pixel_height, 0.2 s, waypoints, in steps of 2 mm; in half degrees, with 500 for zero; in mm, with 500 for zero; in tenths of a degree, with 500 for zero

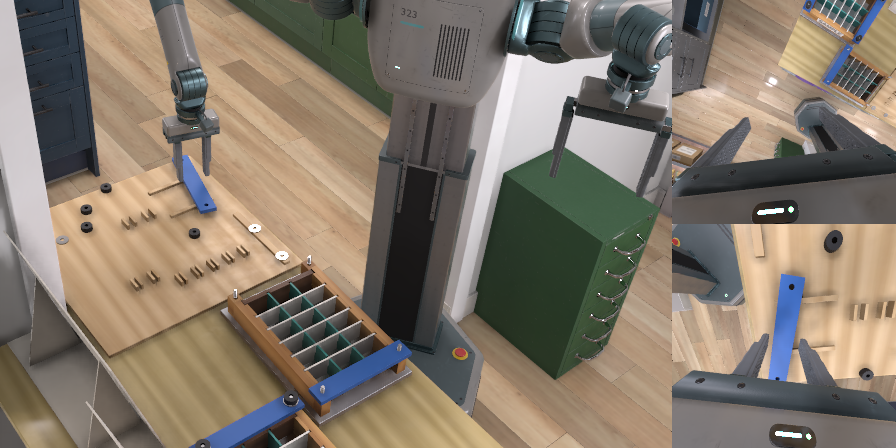R -259 1402 1819, 0 100 0, -91 0 -42, 56. L 486 866 1171, 0 100 0, -96 0 28, 128. Base. Camera 2320, 5 65 76, 100 -7 0

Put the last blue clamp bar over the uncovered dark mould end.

R192178450 L597177727500500500500 B500500500
